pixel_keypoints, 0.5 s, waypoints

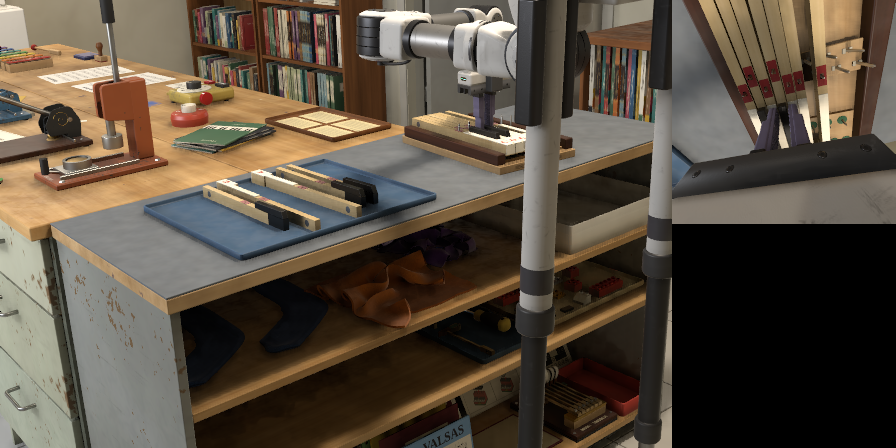R 329 -225 2039, 6 94 34, 86 -22 46, 15. Camera 573, -5 -94 -34

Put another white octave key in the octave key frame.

R641257494634340493649335495
